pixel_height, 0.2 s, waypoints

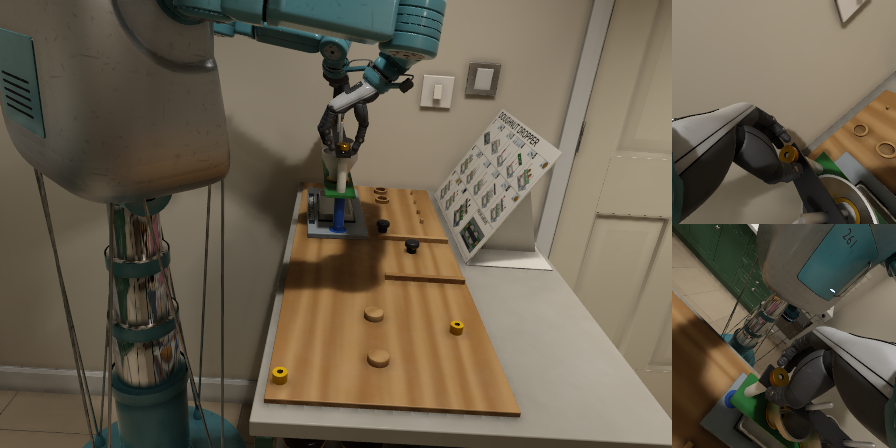R 36 306 1108, -1 100 1, -100 -1 -10, 35, tips 15 22 125, 21 72 125, 4 72 125. L 28 305 1362, 1 100 0, -3 0 -100, 36, tips 15 -21 125, 21 -72 125, 4 -72 125. Base. Camera 532, 3 41 91, 100 -7 0

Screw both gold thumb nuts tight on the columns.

R343144226500472499499t500500500i500500500m500499500 L337117227500477501499t500500500i500500500m500500500 B500500500
